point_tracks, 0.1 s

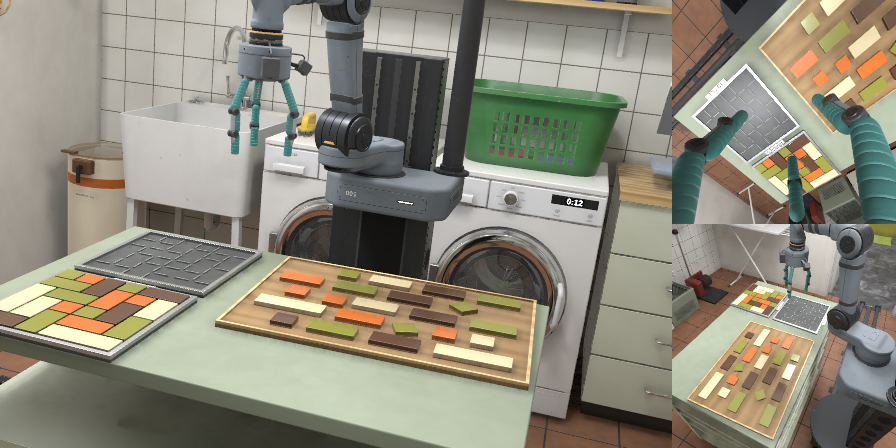R -151 -149 1551, -9 96 28, 96 16 -22, 102. Camera 573, 9 -96 -27
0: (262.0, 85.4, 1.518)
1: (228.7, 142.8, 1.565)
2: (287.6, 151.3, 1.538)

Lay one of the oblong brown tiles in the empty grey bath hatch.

0: (283.1, 102.1, 1.520)
1: (256.2, 160.4, 1.560)
2: (301.1, 166.3, 1.546)
